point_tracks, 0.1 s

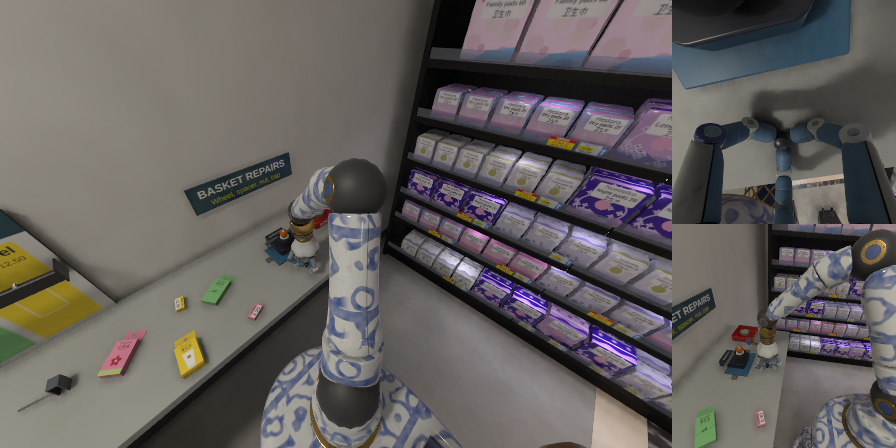R -102 150 813, 0 74 67, 100 -4 5, 18, tips 0 -18 133, 14 8 133, -14 8 133. Base. Camera 651, 0 -75 -66
0: (303.8, 241.6, 0.733)
1: (301.6, 264.7, 0.812)
2: (312.0, 264.1, 0.814)
3: (0.000, -0.018, 0.133)
4: (0.014, 0.008, 0.133)
5: (-0.014, 0.008, 0.133)
base: (0.000, 0.000, 0.000)

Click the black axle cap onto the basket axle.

0: (303.8, 241.5, 0.732)
1: (302.7, 264.5, 0.812)
2: (310.9, 264.1, 0.813)
3: (0.000, -0.014, 0.133)
4: (0.010, 0.006, 0.133)
5: (-0.010, 0.006, 0.133)
